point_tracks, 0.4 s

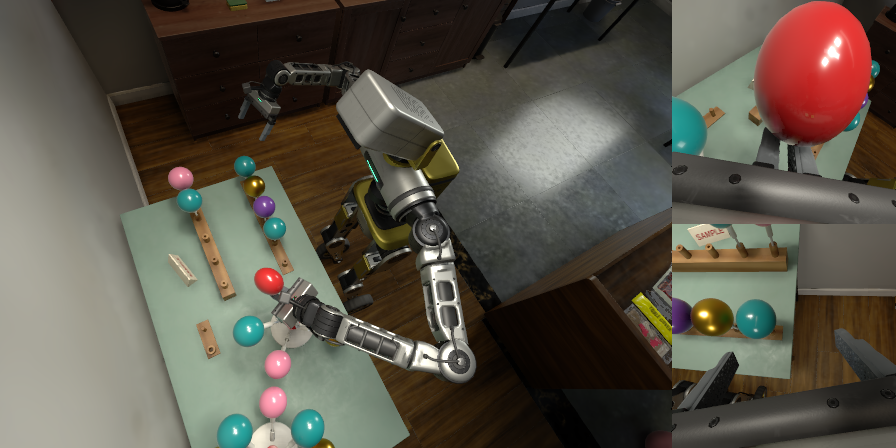R -296 -345 1181, -53 67 52, -67 -71 22, 110. L -172 171 891, -74 -24 63, 57 -72 39, 10. Base. Camera 1207, 16 -43 -89
0: (265.6, 96.0, 1.118)
1: (262.8, 137.3, 1.167)
2: (240.1, 113.7, 1.195)
10: (300.8, 305.2, 0.815)
11: (274.2, 282.9, 0.897)
12: (267.0, 291.7, 0.885)
base: (0.000, 0.000, 0.000)

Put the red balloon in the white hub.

0: (265.6, 96.0, 1.118)
1: (262.8, 137.3, 1.167)
2: (240.1, 113.6, 1.195)
10: (320.2, 327.5, 0.779)
11: (291.0, 301.6, 0.860)
12: (285.9, 307.8, 0.853)
